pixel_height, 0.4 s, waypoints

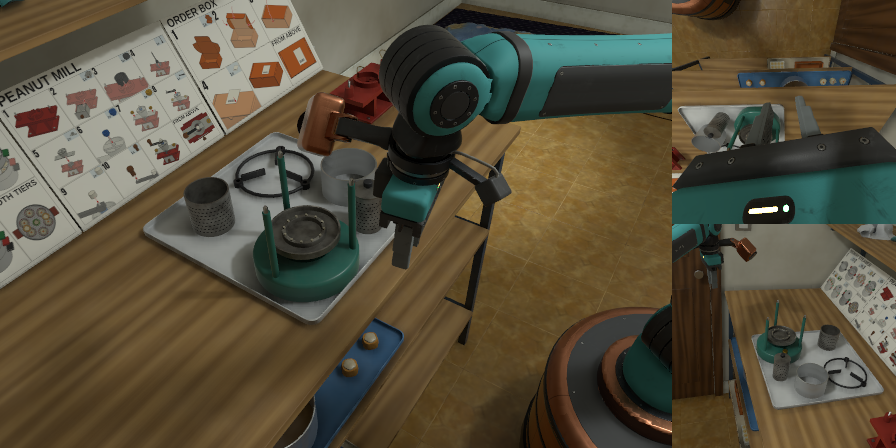R 69 475 485, -6 100 2, -38 0 -92, 32. Camera 751, -2 67 75, 100 4 0

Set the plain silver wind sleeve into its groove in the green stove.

R384184248503497507500
